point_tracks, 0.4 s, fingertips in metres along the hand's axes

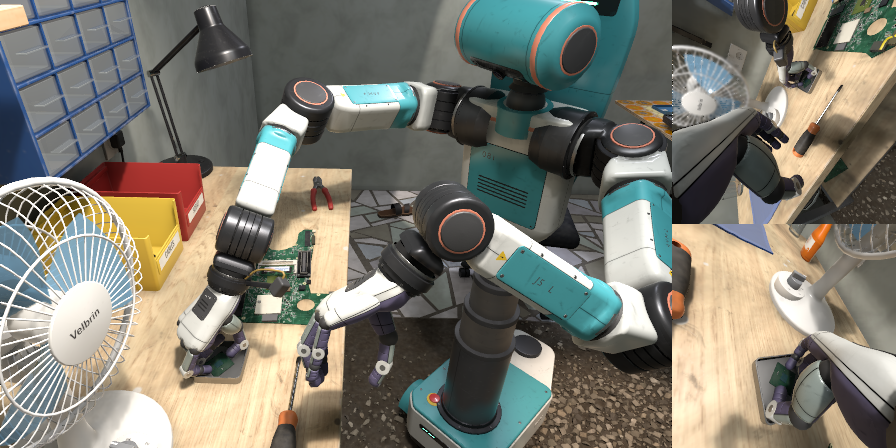R -183 223 728, 9 80 60, -73 46 -50, 9, tips 18 27 104, 18 70 105, 7 32 73, -8 29 67, -17 31 59. L 14 176 548, -4 99 15, 98 7 -19, 50, tips 15 -15 122, 21 -80 123, 3 -80 123, -13 -81 119, -28 -82 106. Camera 1455, 0 -85 -53
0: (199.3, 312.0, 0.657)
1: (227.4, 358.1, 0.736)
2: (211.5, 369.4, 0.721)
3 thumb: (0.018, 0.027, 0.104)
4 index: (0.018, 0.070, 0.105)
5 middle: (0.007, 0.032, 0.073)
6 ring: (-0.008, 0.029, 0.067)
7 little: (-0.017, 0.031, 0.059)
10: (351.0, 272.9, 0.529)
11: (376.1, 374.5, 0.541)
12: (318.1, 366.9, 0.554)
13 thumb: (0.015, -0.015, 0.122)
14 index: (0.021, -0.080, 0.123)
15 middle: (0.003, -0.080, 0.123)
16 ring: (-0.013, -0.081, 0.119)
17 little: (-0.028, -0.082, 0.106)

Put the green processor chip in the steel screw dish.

0: (199.3, 311.9, 0.657)
1: (228.2, 357.5, 0.736)
2: (210.7, 370.0, 0.720)
3 thumb: (0.017, 0.024, 0.104)
4 index: (0.018, 0.072, 0.105)
6 ring: (-0.008, 0.028, 0.067)
10: (351.0, 272.9, 0.529)
11: (376.3, 374.4, 0.541)
12: (317.8, 366.8, 0.554)
13 thumb: (0.015, -0.014, 0.122)
16 ring: (-0.012, -0.081, 0.119)
